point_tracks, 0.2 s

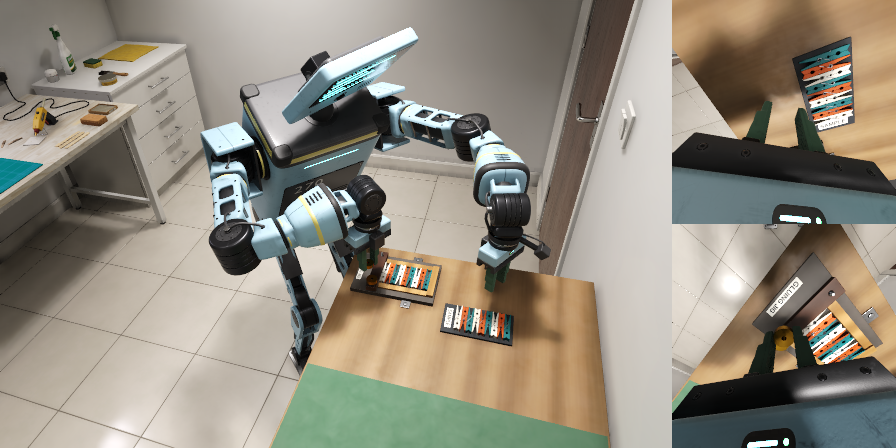R 81 96 1234, 6 78 63, 79 -42 44, 25. L 372 134 1150, 6 79 61, -77 43 -48, 34. Base. Camera 913, -6 -78 -62
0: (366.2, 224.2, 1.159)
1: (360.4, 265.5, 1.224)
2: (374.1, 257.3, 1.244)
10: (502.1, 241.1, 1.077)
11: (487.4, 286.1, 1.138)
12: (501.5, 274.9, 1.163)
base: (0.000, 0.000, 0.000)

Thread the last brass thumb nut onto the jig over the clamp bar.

0: (371.4, 216.9, 1.178)
1: (369.5, 258.5, 1.241)
2: (375.1, 249.7, 1.265)
10: (502.0, 240.9, 1.077)
11: (487.3, 285.9, 1.138)
12: (501.4, 274.7, 1.163)
